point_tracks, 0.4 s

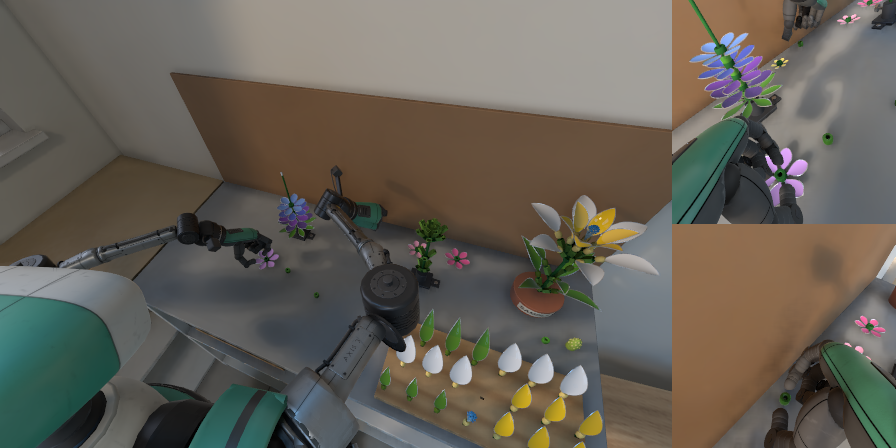R 103 -20 944, 10 24 97, 100 -2 -9, 12, tips 18 28 106, 18 65 108, 6 44 74, -10 40 66, -21 39 59. L -223 105 886, 31 77 56, -72 57 -39, 11, tips 17 -28 106, 17 -66 107, 6 -43 74, -10 -40 66, -21 -39 59. Base. Camera 761, -10 -64 -76
0: (368.1, 205.3, 0.828)
1: (362.6, 216.6, 0.946)
2: (372.8, 216.4, 0.943)
3: (0.018, 0.028, 0.106)
4: (0.018, 0.065, 0.108)
5: (0.006, 0.044, 0.074)
6: (-0.010, 0.040, 0.066)
7: (-0.021, 0.039, 0.059)
10: (239.5, 227.8, 0.819)
11: (255.0, 262.1, 0.880)
12: (263.7, 255.5, 0.892)
13: (0.017, -0.028, 0.106)
14: (0.017, -0.066, 0.107)
15: (0.006, -0.043, 0.074)
16: (-0.010, -0.040, 0.066)
17: (-0.021, -0.039, 0.059)
base: (0.000, 0.000, 0.000)

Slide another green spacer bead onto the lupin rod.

0: (366.8, 206.5, 0.837)
1: (362.9, 217.1, 0.955)
2: (373.0, 217.3, 0.951)
4: (0.018, 0.065, 0.107)
10: (239.5, 227.8, 0.819)
11: (255.0, 262.1, 0.880)
12: (263.6, 255.6, 0.892)
13: (0.018, -0.028, 0.106)
15: (0.006, -0.044, 0.074)
17: (-0.021, -0.040, 0.059)
